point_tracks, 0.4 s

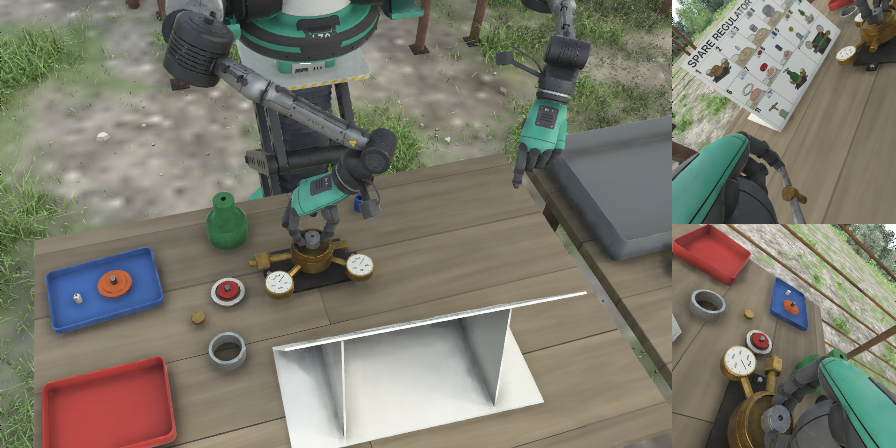R -43 21 1142, -4 64 76, -100 0 -5, 25, tips 15 26 125, 24 66 126, 7 67 126, -10 40 66, -22 40 59. L 349 -106 1206, -4 64 77, 32 -72 61, 43, tips 15 -8 125, 15 -85 125, 6 -45 63, -10 -43 56, -22 -42 51. Base. Camera 982, 4 -64 -76
0: (311.8, 188.9, 1.050)
1: (323.5, 234.8, 1.143)
2: (298.5, 234.8, 1.141)
3: (0.015, 0.026, 0.125)
4: (0.024, 0.066, 0.126)
5: (0.007, 0.067, 0.126)
6: (-0.010, 0.040, 0.066)
7: (-0.022, 0.040, 0.059)
10: (537.6, 118.7, 1.113)
11: (521.7, 156.3, 1.225)
12: (517.0, 178.4, 1.186)
13: (0.015, -0.008, 0.125)
14: (0.015, -0.085, 0.125)
15: (0.006, -0.045, 0.063)
16: (-0.010, -0.043, 0.056)
17: (-0.022, -0.042, 0.051)
base: (0.000, 0.000, 0.000)

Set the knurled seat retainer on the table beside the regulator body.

0: (311.6, 188.9, 1.050)
1: (318.5, 234.8, 1.142)
2: (303.3, 234.8, 1.141)
3: (0.015, 0.031, 0.124)
4: (0.023, 0.058, 0.126)
5: (0.007, 0.062, 0.125)
10: (537.6, 118.6, 1.113)
11: (521.1, 158.7, 1.220)
12: (517.6, 175.5, 1.191)
13: (0.016, -0.021, 0.124)
14: (0.016, -0.073, 0.125)
16: (-0.011, -0.044, 0.055)
17: (-0.021, -0.041, 0.051)
